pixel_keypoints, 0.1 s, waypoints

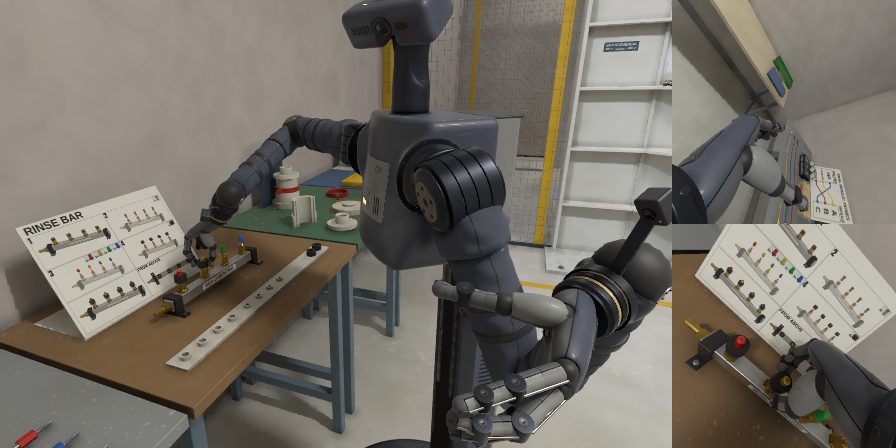R -373 106 1196, 4 94 33, -97 -5 25, 34, tips 15 22 124, 24 71 125, 6 72 125, -10 40 66, -21 39 59. L 99 99 355, -100 -4 4, 6 -63 78, 96, tips 15 12 123, 21 -106 124, 4 -106 125, -13 -107 122, -28 -104 102. Base. Camera 575, -3 -94 -33

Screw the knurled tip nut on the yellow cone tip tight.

R361493501375552513358557488t500500500m500500500r500500499l500500500 L763686500 B500500500
